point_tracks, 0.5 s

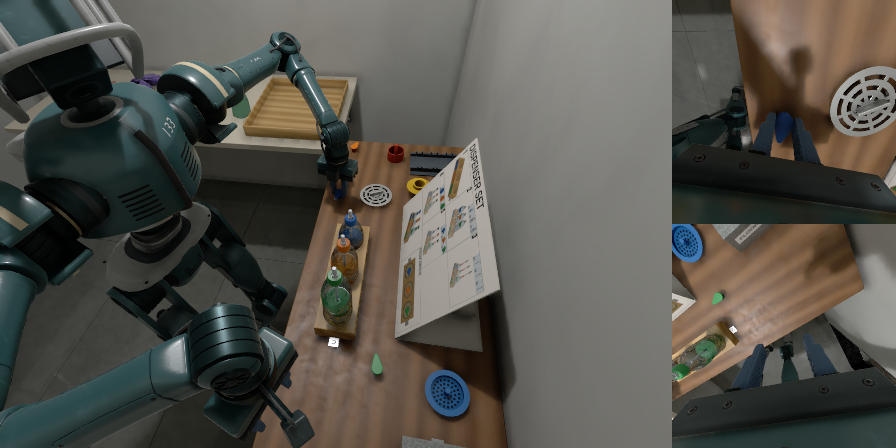R -91 248 479, 6 65 76, -49 68 -54, 52. L 10 -102 1068, 6 65 76, 91 27 -31, 24. Base. Camera 1624, -5 -65 -76
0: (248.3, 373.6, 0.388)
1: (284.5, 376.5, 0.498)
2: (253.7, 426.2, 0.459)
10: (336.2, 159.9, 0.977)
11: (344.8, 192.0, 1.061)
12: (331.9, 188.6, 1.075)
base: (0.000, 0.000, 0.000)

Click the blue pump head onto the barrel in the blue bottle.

0: (248.0, 373.7, 0.388)
1: (284.4, 376.6, 0.498)
2: (253.5, 426.3, 0.459)
10: (337.8, 145.0, 0.873)
11: (343.5, 180.7, 0.961)
12: (336.8, 179.5, 0.966)
